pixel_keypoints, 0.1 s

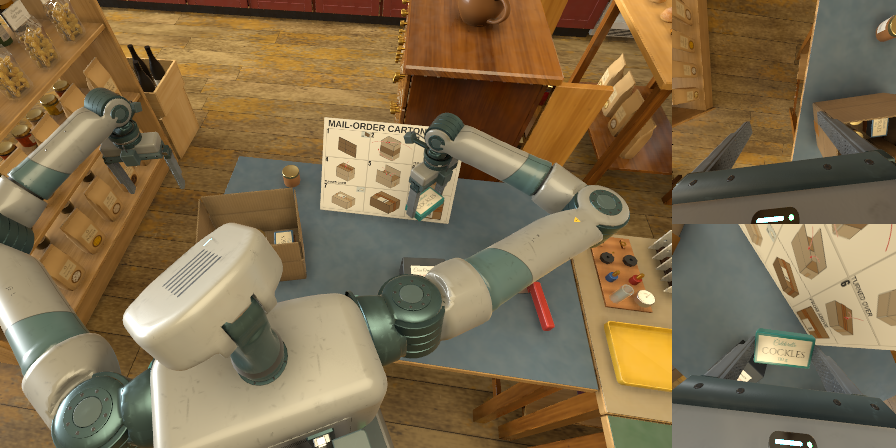R 250 -61 1079, 2 56 83, 77 -53 34, 99. L -487 -105 1041, 2 57 82, 99 -11 5, 122. Base. Camera 1029, -2 -57 -82

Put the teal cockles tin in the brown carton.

R570424476552486475574451480 L302394500347437500295445500 B500500500
